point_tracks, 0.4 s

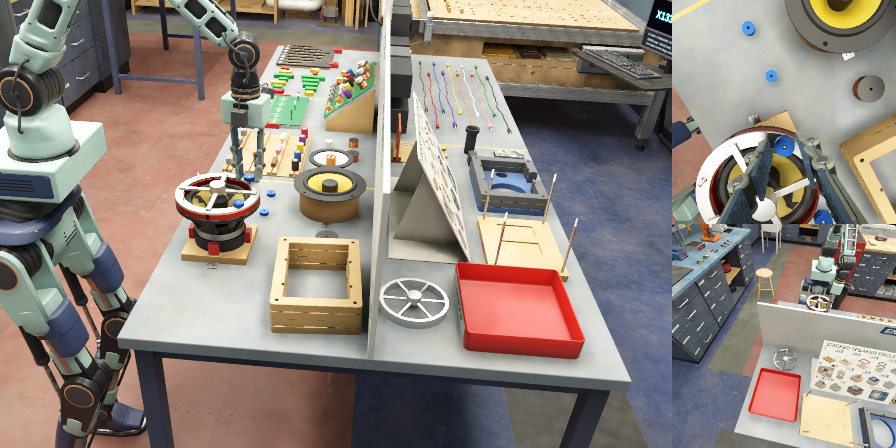R -202 -123 1435, -4 85 52, 96 17 -20, 34. Base. Camera 831, 4 -85 -53
0: (245.9, 121.6, 1.372)
1: (237.0, 168.3, 1.441)
2: (258.7, 171.8, 1.430)
base: (0.000, 0.000, 0.000)

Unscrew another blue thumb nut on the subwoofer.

0: (246.1, 121.3, 1.373)
1: (245.5, 164.9, 1.457)
2: (251.0, 174.9, 1.415)
